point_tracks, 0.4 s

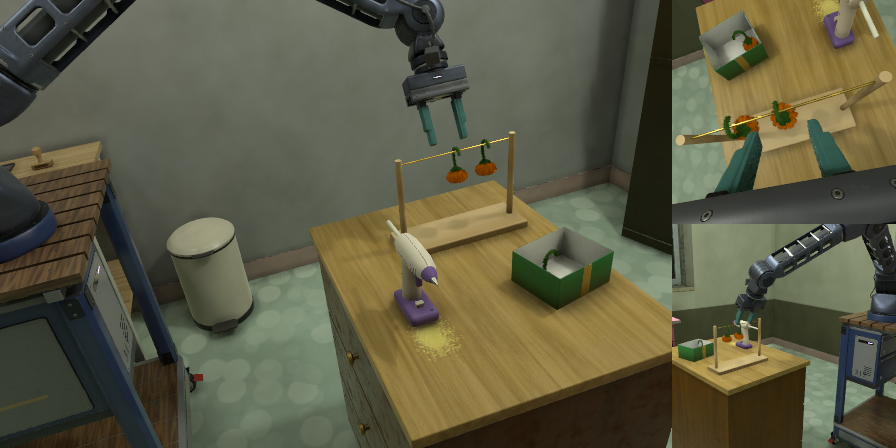R 210 -167 994, 24 97 0, -97 24 -9, 49. Camera 1308, -13 -85 -50
0: (431.1, 72.9, 0.994)
1: (463.8, 130.6, 0.997)
2: (429.0, 138.8, 0.991)

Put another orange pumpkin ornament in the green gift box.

0: (430.9, 86.6, 1.007)
1: (464.5, 142.7, 1.009)
2: (431.1, 151.0, 0.997)
